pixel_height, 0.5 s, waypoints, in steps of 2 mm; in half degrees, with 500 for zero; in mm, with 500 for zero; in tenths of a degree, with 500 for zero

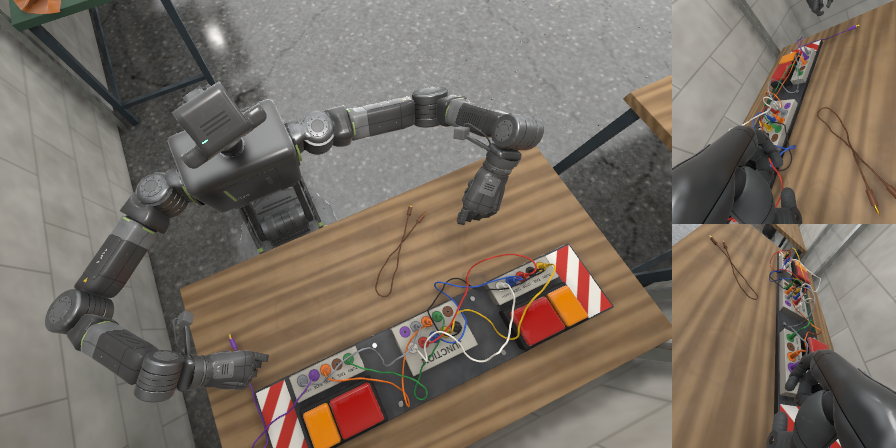R -245 809 -81, 1 100 -4, 100 -1 2, 15, tips 17 26 107, 17 69 108, 6 43 74, -10 40 66, -21 39 59. L 295 740 279, 0 100 0, 37 0 93, 15, tips 17 -25 106, 17 -68 108, 6 -43 75, -10 -40 66, -21 -39 60. Base. Camera 1781, -3 95 31, 100 4 0

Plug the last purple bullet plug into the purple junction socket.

R226350453547468509501t500500500i499500501m500500500r500500500l500500500 L461208521500500500500t500499500i500500500m500500500r500500500l500501500 B500500500
